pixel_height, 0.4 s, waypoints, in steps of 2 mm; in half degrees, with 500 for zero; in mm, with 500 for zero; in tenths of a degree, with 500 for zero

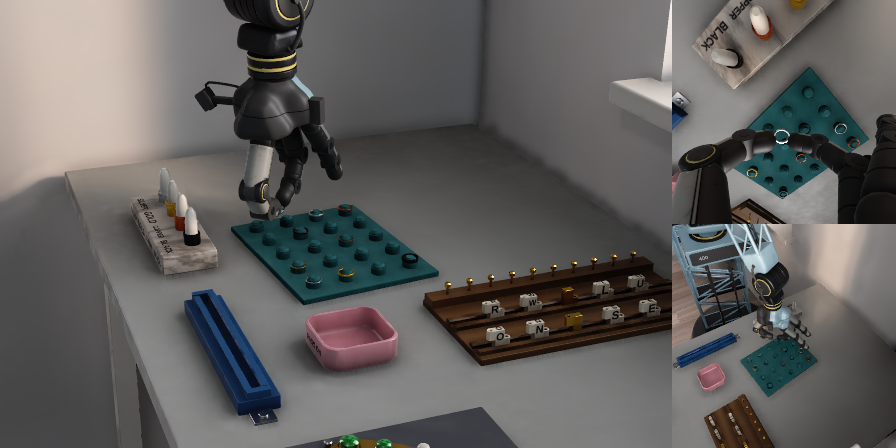R -72 546 1319, 2 100 3, 37 -4 93, 13, tips 0 -22 158, 30 119 161, 0 15 160, -30 118 162. Base. Camera 1390, 0 40 92, 100 0 0

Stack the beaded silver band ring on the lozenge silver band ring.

R218174433500506501498t500501500i500498501m500498500r500500500 B500500500
